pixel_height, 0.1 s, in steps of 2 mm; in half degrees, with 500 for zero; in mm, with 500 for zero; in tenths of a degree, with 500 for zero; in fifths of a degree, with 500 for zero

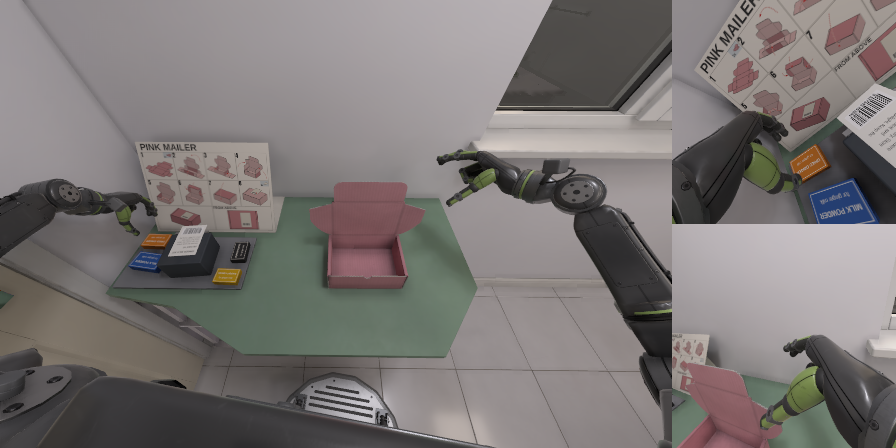R 269 337 437, -76 61 22, 0 -34 94, 96, tips 15 -12 123, 24 106 124, 6 106 125, -10 40 66, -21 39 60. L -582 506 452, -9 100 1, -6 0 -100, 62, tips 15 -9 125, 23 -86 126, 6 -86 125, -10 -41 66, -22 -39 60. Base. Head 9 49. Camera 1405, 0 75 66, 100 0 0

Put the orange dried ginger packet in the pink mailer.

R446179534t500500500i500500500m500500500r500500501l500500500 L141221449500499501501t500500500i500500500m500501500r500500500l501500499 B500500500 E499500
